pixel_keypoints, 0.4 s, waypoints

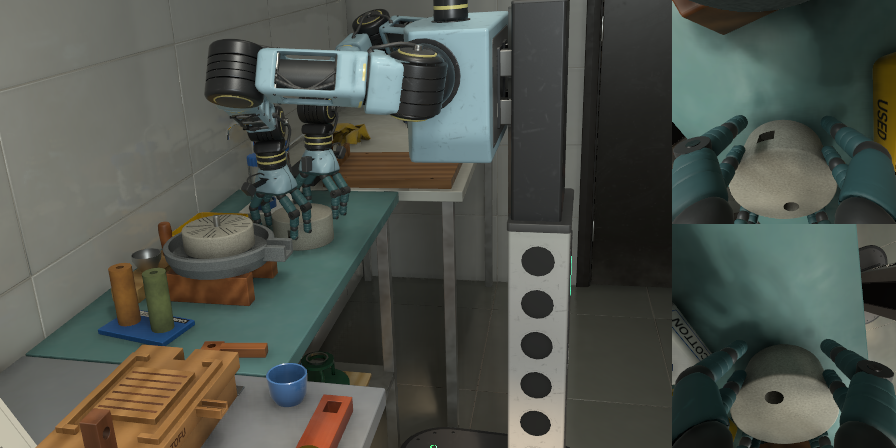R -34 -35 1652, 3 96 28, 81 14 -57, 76, tips 19 -46 131, 19 46 131, -19 51 130, -19 -51 131. L -112 6 1552, 12 92 38, -81 -14 57, 76, tips 19 46 131, 19 -46 131, -19 -52 131, -19 51 131. Base. Camera 1367, -7 -94 -33

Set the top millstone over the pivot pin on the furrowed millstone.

R480386494463463495500472493i500500500m500478500r500522500 L439410500429487502466496500t500500500i500500500m500524500r500479500 B500500500
